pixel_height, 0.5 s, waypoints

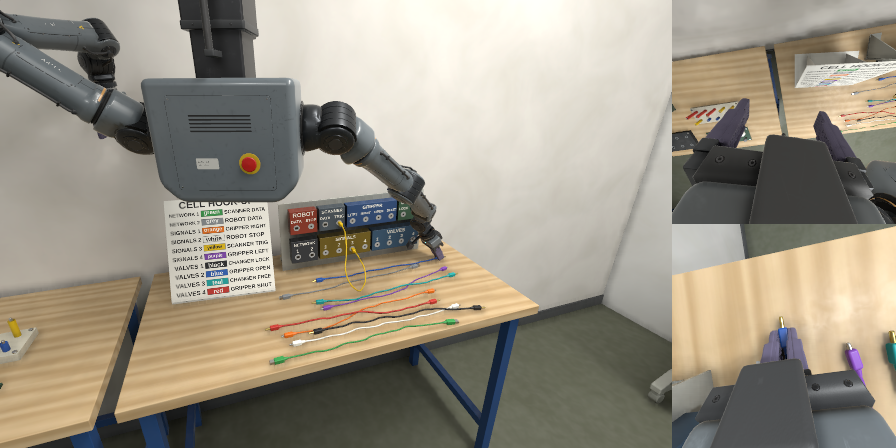R 449 697 1343, 50 85 18, 34 0 -94, 13. L -681 142 1105, 2 99 10, 100 -2 0, 94. Base. Camera 714, 0 38 93, 100 0 0

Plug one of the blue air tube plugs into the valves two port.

R437251040500485500487 L118133572 B500500500
